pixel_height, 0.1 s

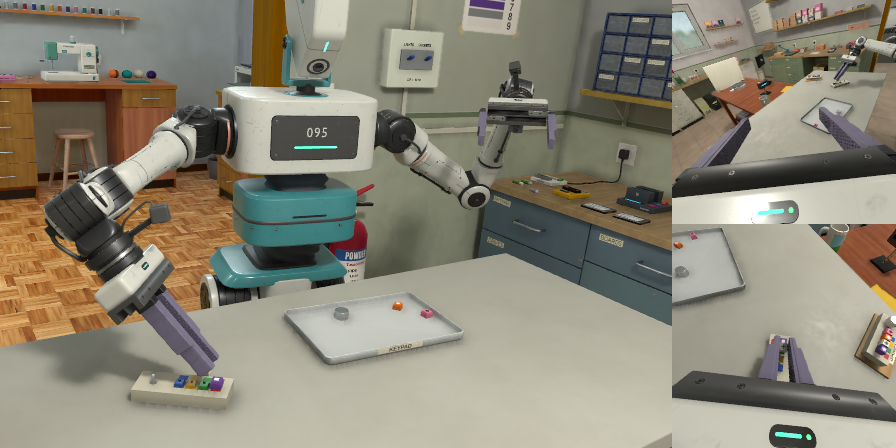R -147 455 773, 65 76 -3, -5 0 -100, 15. L 391 211 1318, -22 30 -93, -97 6 25, 128. Base. Camera 518, 2 30 95, 100 -7 0

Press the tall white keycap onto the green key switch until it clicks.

R204363057500501500485
